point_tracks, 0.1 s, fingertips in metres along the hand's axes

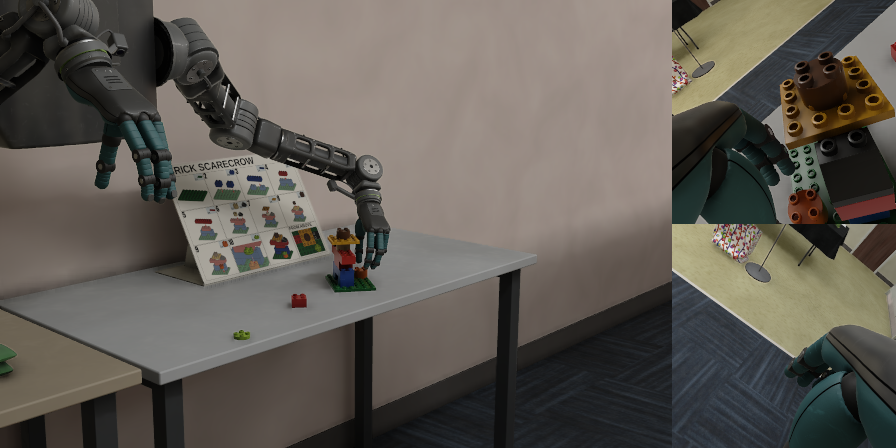R -236 -46 1074, 0 98 20, 77 13 -62, 96, tips 15 -12 123, 21 106 124, 4 106 125, -13 107 122. L 68 86 2168, -14 98 13, -39 -18 90, 45, tips 15 -17 124, 24 -77 125, 6 -76 125, -10 -40 65. Base. Camera 1308, 0 -98 -20
0: (127.4, 78.9, 1.050)
1: (101.6, 178.3, 1.110)
2: (164.9, 188.3, 1.038)
3 thumb: (0.015, -0.012, 0.123)
4 index: (0.021, 0.106, 0.124)
5 middle: (0.004, 0.106, 0.125)
6 ring: (-0.013, 0.107, 0.122)
10: (371.3, 209.5, 2.152)
11: (358.0, 256.8, 2.197)
12: (369.6, 262.6, 2.139)
13 thumb: (0.015, -0.017, 0.124)
14 index: (0.024, -0.077, 0.125)
15 middle: (0.006, -0.076, 0.125)
16 ring: (-0.010, -0.040, 0.065)
base: (0.000, 0.000, 0.000)

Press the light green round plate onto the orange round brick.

0: (127.5, 79.3, 1.050)
1: (101.8, 178.7, 1.110)
2: (165.0, 188.6, 1.038)
10: (378.4, 197.5, 2.149)
11: (365.1, 244.9, 2.195)
12: (375.8, 250.6, 2.135)
15 middle: (0.006, -0.077, 0.125)
16 ring: (-0.010, -0.040, 0.066)
